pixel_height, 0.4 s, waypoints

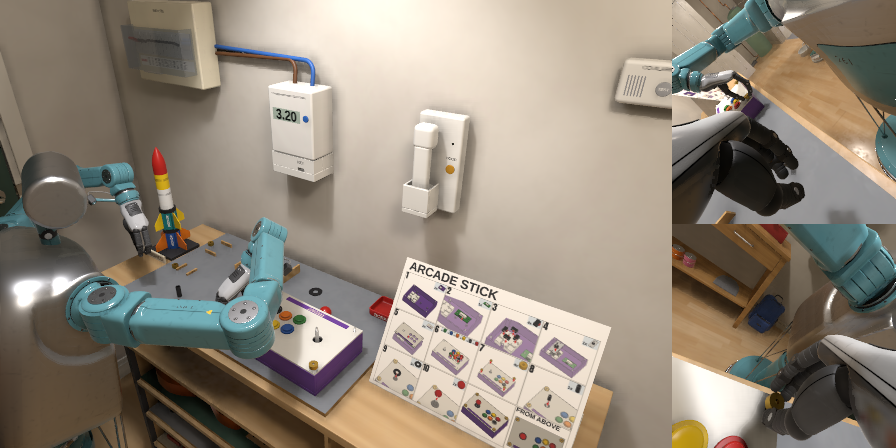R -247 745 937, -1 100 0, -85 -1 -52, 20, tips 15 30 125, 24 65 126, 6 64 126. L -567 699 1194, 0 100 0, -69 0 73, 15, tips 15 -32 124, 24 -62 125, 6 -61 125. Base. Camera 842, 0 46 89, 100 1 0

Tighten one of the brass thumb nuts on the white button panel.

R237317097500423500480t501509497i499495499m500496498 L140248143500500500501t500500500i500501501m500501500 B500500500
